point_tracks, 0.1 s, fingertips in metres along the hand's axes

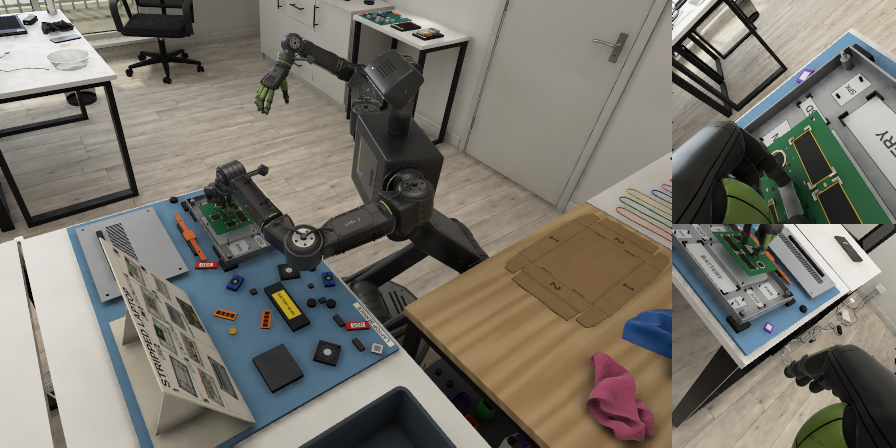R -218 -433 1666, -7 77 63, -58 48 -65, 96, tips 15 -12 123, 21 106 124, 4 106 125, -13 107 122, -28 104 102. L -334 -43 1394, -7 77 64, 56 56 -61, 15, tips 15 -27 124, 15 -68 125, 7 -45 63, -10 -43 56, -22 -42 51. Base. Camera 954, 7 -77 -64
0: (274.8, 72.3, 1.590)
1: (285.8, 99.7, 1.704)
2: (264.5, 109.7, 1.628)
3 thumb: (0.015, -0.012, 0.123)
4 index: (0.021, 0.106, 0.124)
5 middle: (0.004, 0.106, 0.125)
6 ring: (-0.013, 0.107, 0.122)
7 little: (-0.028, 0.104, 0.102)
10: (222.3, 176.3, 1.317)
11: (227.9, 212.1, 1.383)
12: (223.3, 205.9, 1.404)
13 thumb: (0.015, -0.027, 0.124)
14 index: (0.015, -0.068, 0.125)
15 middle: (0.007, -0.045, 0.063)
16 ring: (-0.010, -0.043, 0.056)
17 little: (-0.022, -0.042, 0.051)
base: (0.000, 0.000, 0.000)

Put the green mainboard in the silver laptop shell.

0: (274.8, 72.3, 1.589)
1: (285.8, 99.6, 1.703)
2: (264.5, 109.7, 1.628)
10: (222.8, 180.0, 1.326)
11: (227.3, 214.0, 1.396)
12: (224.5, 210.3, 1.409)
13 thumb: (0.017, -0.049, 0.117)
14 index: (0.018, -0.047, 0.118)
15 middle: (0.007, -0.044, 0.063)
17 little: (-0.021, -0.041, 0.052)
base: (0.000, 0.000, -0.001)
